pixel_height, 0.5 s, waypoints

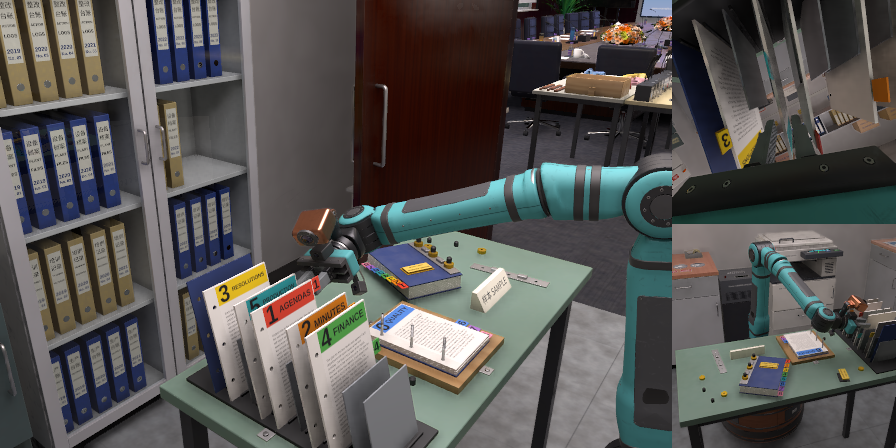R -64 527 939, -54 25 -81, 77 -25 -59, 22. Base. Camera 695, 0 38 93, 100 0 0

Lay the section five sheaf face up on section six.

R293302164500500500478 B500500500
